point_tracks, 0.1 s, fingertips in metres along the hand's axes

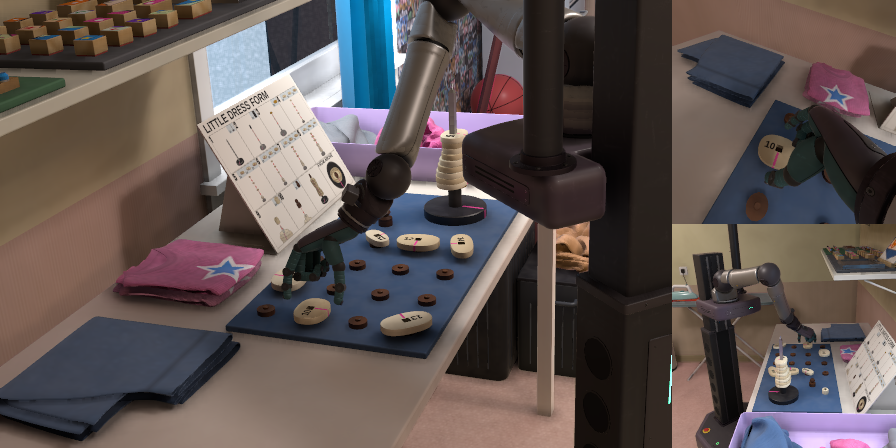R -39 119 1657, -8 100 -1, -93 -7 36, 53, tips 15 0 124, 15 93 125, 6 44 74, -10 40 66, -22 39 59. Base. Camera 783, -7 -93 -37
0: (317.2, 222.7, 1.658)
1: (331.8, 295.5, 1.643)
2: (292.0, 291.5, 1.670)
3 thumb: (0.015, 0.000, 0.124)
4 index: (0.015, 0.093, 0.125)
5 middle: (0.006, 0.044, 0.074)
6 ring: (-0.010, 0.040, 0.066)
7 little: (-0.022, 0.039, 0.059)
base: (0.000, 0.000, 0.000)

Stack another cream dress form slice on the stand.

0: (317.0, 225.3, 1.660)
1: (329.6, 297.8, 1.647)
2: (293.8, 294.2, 1.670)
3 thumb: (0.015, 0.005, 0.124)
4 index: (0.016, 0.087, 0.125)
6 ring: (-0.010, 0.041, 0.066)
7 little: (-0.021, 0.039, 0.059)
